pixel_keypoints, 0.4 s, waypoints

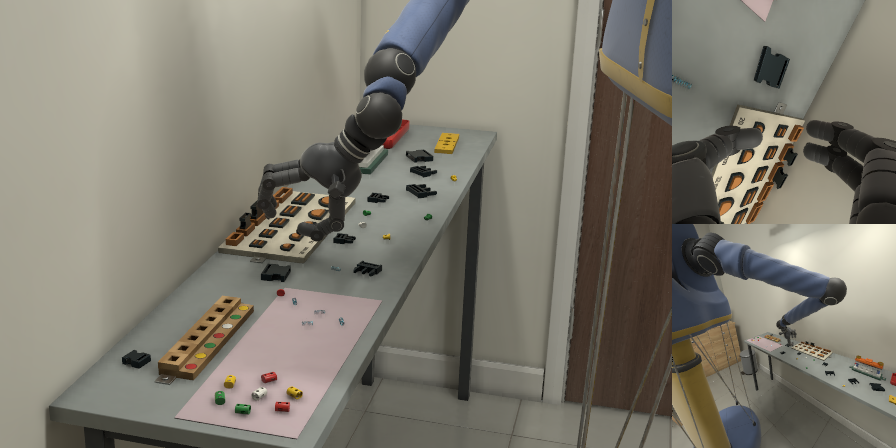R -92 -5 1862, -62 67 41, -78 -52 -35, 49, tips 0 -37 159, 15 35 160, -15 35 161. Base. Camera 722, 1 -94 -35

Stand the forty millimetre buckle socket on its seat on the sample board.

R480424485466509493435507477t500500500i500500500m500500500 B500500500
